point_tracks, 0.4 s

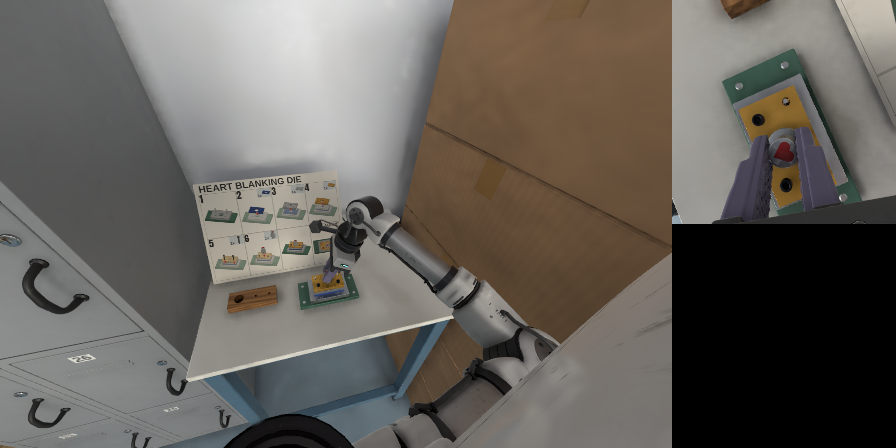R -23 137 616, -39 73 57, -2 -62 78, 19. Base. Camera 576, 0 -78 -63
0: (344.4, 243.4, 0.548)
1: (326.4, 278.6, 0.601)
2: (326.5, 267.4, 0.631)
base: (0.000, 0.000, 0.000)

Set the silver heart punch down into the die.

0: (344.3, 244.9, 0.551)
1: (326.5, 278.4, 0.608)
2: (326.5, 269.8, 0.631)
